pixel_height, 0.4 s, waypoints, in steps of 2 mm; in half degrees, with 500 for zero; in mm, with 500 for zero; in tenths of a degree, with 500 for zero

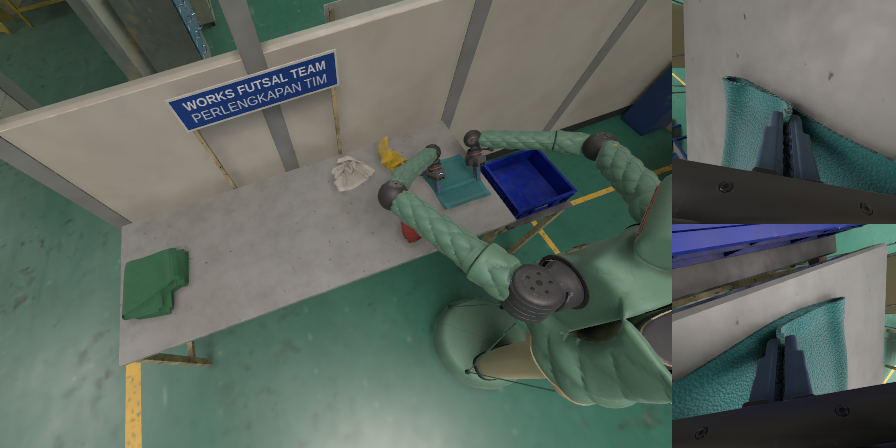R 638 1335 945, 22 75 -63, 25 -66 -71, 4. L 422 1334 868, 22 74 -63, -24 67 70, 4. Base. Camera 2160, -8 88 46, 100 9 0

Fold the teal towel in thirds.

R476176412500500500496 L438190413500500500499
